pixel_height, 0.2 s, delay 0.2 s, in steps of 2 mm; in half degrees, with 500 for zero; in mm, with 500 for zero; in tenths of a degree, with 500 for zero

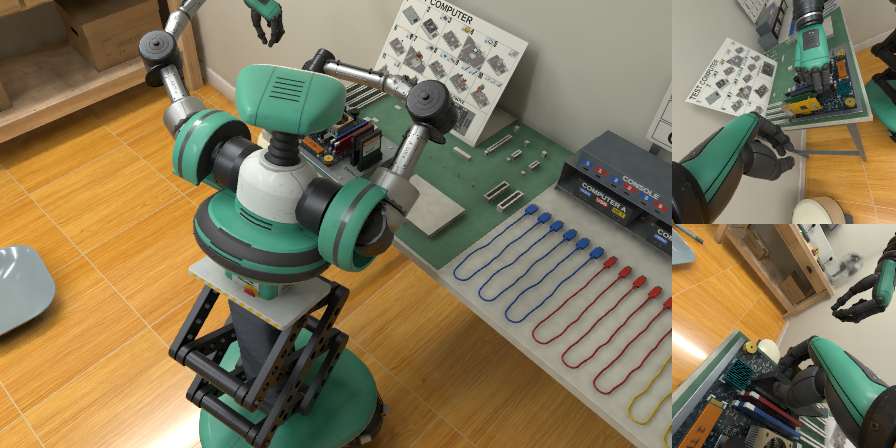R -96 1026 1382, 14 97 17, -66 -4 75, 11, tips 15 34 124, 23 60 125, 7 60 125, -10 40 62, -21 40 56. L -200 941 1565, 0 100 1, -94 -1 34, 6, tips 15 -37 125, 23 -57 126, 6 -57 125, -10 -40 66, -21 -39 60. Base. Camera 1964, -1 74 67, 100 1 0

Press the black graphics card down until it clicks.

R303103469500500500489t501511496i499495498m500494498r500501495l500501497 L267039512500500500501t500500500m500499501r500500500l500500500 B500500500
